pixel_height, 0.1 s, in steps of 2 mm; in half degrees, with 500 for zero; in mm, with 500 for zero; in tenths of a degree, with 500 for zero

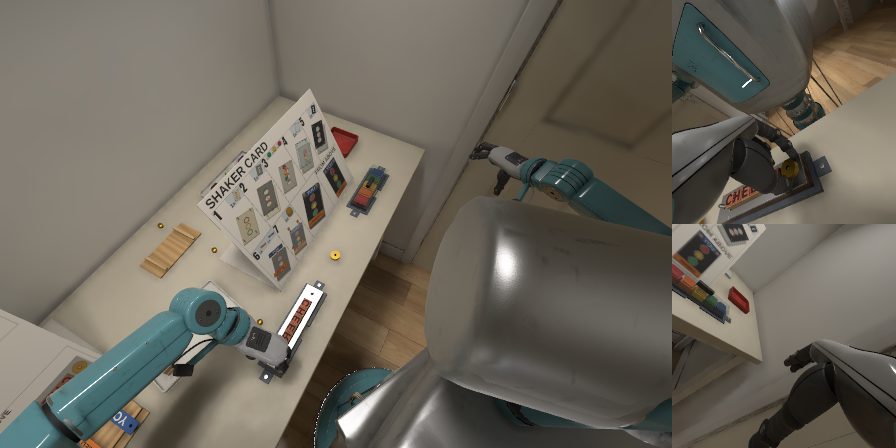R 432 597 560, 5 92 38, -46 -32 83, 96, tips 15 -12 123, 21 106 124, 4 106 125. L -102 684 107, 0 100 0, -97 0 24, 7, tips 1 -31 125, 29 -63 126, 7 -44 70. Base. Camera 1528, 4 84 54, 100 -4 0

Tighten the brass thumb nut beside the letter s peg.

R485172465t500500500i500500500m500500500 L272357422500500500509t515506499i486494500m500500499
